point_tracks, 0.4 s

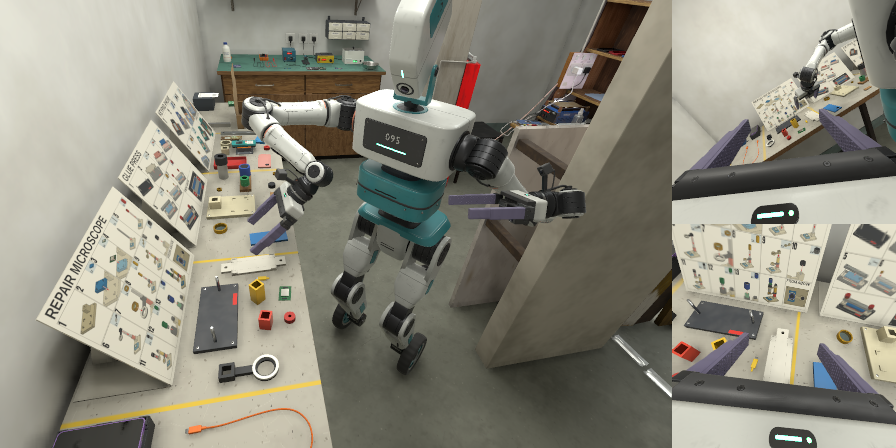R -234 29 993, -73 63 25, -25 -59 77, 128. L 306 -43 835, -100 2 0, -1 -28 96, 128. Base. Camera 1596, 5 -79 -60
0: (282.5, 206.3, 0.962)
1: (255.3, 250.1, 0.936)
2: (251.8, 218.1, 1.049)
10: (511.6, 204.1, 0.836)
11: (451.8, 198.6, 0.906)
12: (473.9, 213.1, 0.764)
base: (0.000, 0.000, 0.000)

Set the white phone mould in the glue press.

0: (284.4, 222.3, 0.996)
1: (257.6, 259.0, 0.990)
2: (255.2, 237.3, 1.065)
10: (511.6, 204.1, 0.835)
11: (451.7, 198.7, 0.906)
12: (473.9, 213.1, 0.764)
